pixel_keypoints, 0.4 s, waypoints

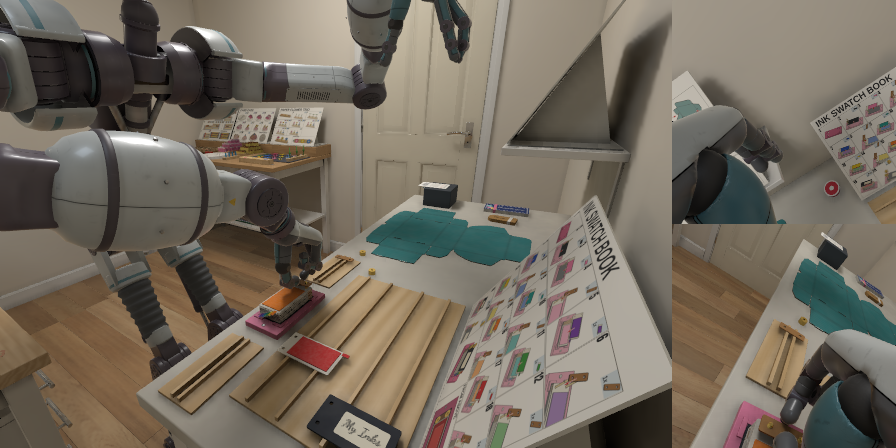R -74 127 698, 2 94 35, 61 -29 74, 3, tips 24 40 134, 27 70 136, 8 56 79. L 166 -338 639, 2 93 36, -84 -18 51, 119, tips 22 14 152, 30 -130 154, 6 -130 154. Base. Camera 412, -2 -93 -36

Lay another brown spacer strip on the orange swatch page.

R463513503463590506468586499t501507498i501495497m500500500 L586143500 B500500500
